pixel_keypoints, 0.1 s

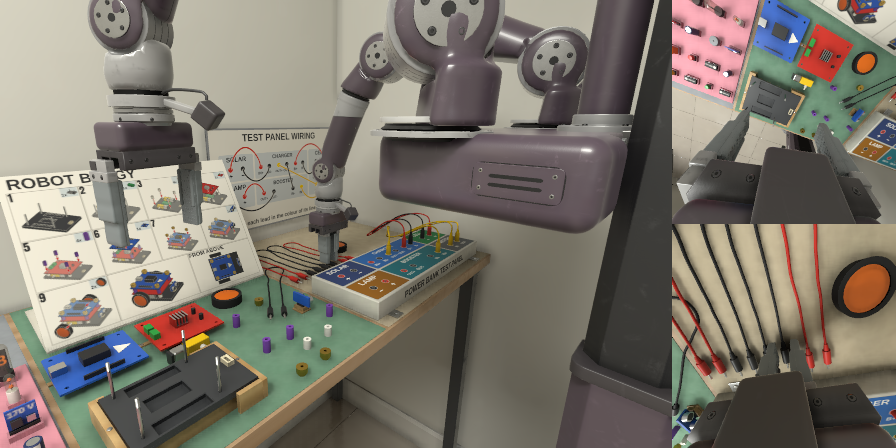R -19 84 934, 0 96 27, 66 -20 72, 19. L -223 0 454, -1 96 28, 47 -24 85, 94. Base. Camera 358, 1 -96 -27

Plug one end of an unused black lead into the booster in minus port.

R492484502487554502497548502 L310351500
